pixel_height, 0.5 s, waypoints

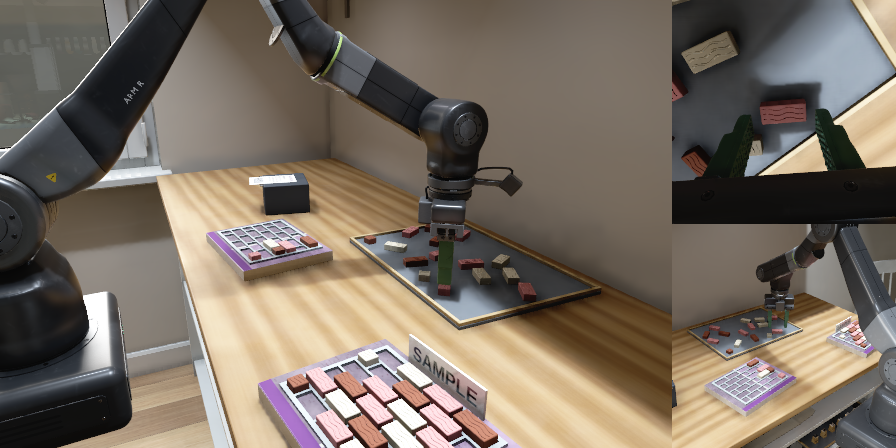R 167 326 720, 0 100 0, -25 0 -97, 51. Base. Camera 370, -1 32 95, 100 2 0

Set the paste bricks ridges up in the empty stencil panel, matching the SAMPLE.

R444279024501501500500 B500500500
